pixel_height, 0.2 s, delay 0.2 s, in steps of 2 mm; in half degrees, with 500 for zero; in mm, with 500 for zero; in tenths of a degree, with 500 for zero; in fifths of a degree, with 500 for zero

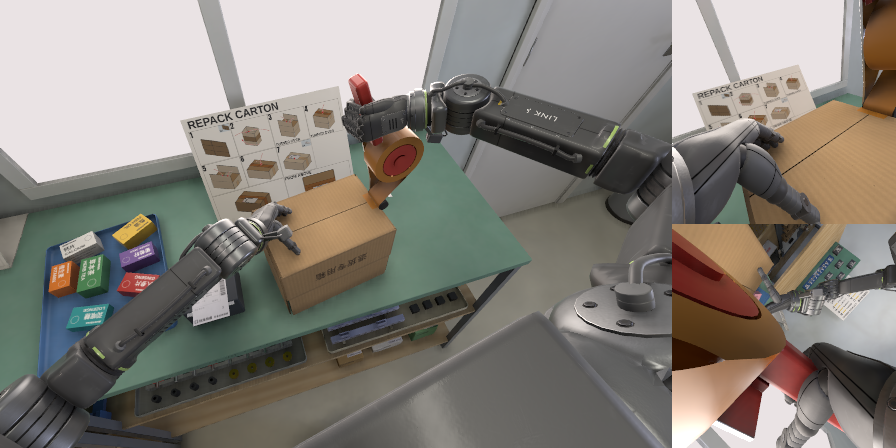R 13 347 502, -72 13 68, -66 15 -73, 13, tips -10 -2 100, 14 24 72, 5 23 68, -7 19 66, -16 27 68. L -96 546 391, 46 86 20, 25 9 -96, 81, tips 16 11 103, 17 -88 105, 4 -89 106, -9 -93 101, -24 -87 86. Base. Head -26 53. Camera 1572, 0 80 60, 100 0 0

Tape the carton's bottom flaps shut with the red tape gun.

R325113618498500502491t504508502i499499499m500500497r500498492l502497494 L290231510500500500500t497499500i500500500m500500500r498503502l500499499 B500500500
